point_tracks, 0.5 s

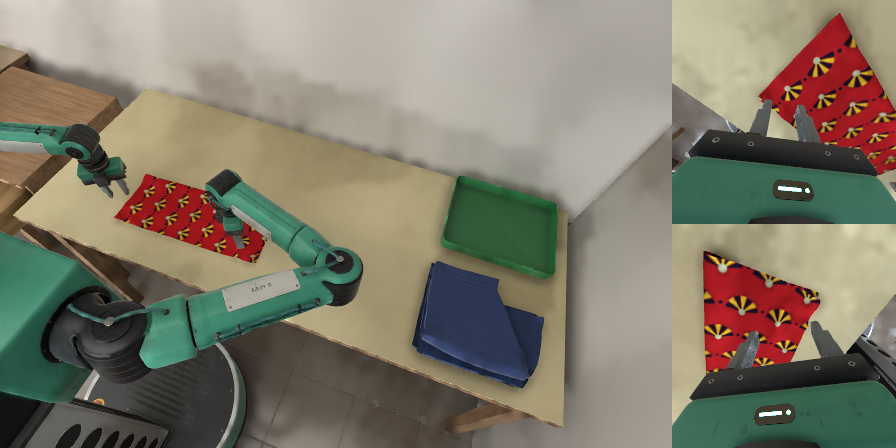R -283 25 1084, -4 55 83, 17 82 -54, 77. L -669 -99 1128, -3 55 83, 96 -22 19, 36. Base. Camera 1006, 4 -55 -84
0: (230.9, 207.5, 0.984)
1: (238.4, 218.0, 1.110)
2: (239.5, 245.4, 1.058)
10: (97.2, 164.1, 1.028)
11: (126.6, 189.0, 1.133)
12: (107.3, 192.7, 1.123)
base: (0.000, 0.000, 0.000)

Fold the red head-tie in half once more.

0: (210.0, 204.2, 0.983)
1: (215.5, 218.5, 1.101)
2: (225.0, 238.8, 1.063)
10: (123.9, 158.1, 1.040)
11: (150.7, 184.4, 1.143)
12: (132.2, 185.6, 1.138)
